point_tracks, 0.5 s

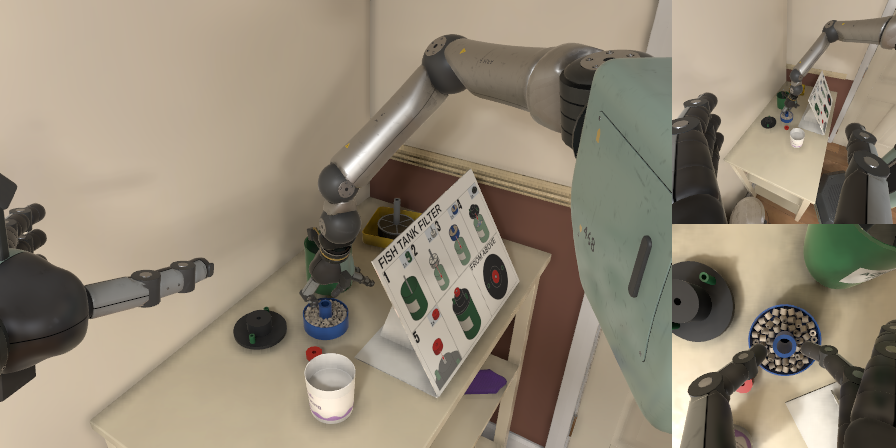R -23 154 1255, -13 67 73, 83 -33 45, 35, tips 0 -27 145, 23 98 133, 0 26 146, -23 103 129. L -186 26 483, 21 -27 94, 97 16 -17, 126, tips 0 76 145, 23 -74 147, 0 -74 147, -23 -74 147. Base. Camera 1713, -3 -84 -54
0: (331.4, 260.4, 1.167)
1: (313.4, 300.5, 1.242)
2: (334.9, 290.5, 1.267)
3: (0.000, -0.027, 0.145)
4: (0.023, 0.098, 0.133)
5: (0.000, 0.026, 0.146)
6: (-0.023, 0.103, 0.129)
10: (0.1, 316.5, 0.370)
11: (191.4, 270.5, 0.471)
12: (29.8, 240.4, 0.496)
13: (0.000, 0.076, 0.145)
14: (0.023, -0.074, 0.147)
15: (0.000, -0.074, 0.147)
16: (-0.023, -0.074, 0.147)
base: (0.000, 0.000, 0.000)

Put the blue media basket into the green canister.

0: (331.9, 269.4, 1.179)
1: (313.7, 308.6, 1.254)
2: (335.3, 298.5, 1.280)
4: (0.023, 0.102, 0.129)
5: (0.000, 0.025, 0.146)
10: (0.4, 316.6, 0.370)
11: (191.7, 270.5, 0.471)
12: (30.0, 240.2, 0.495)
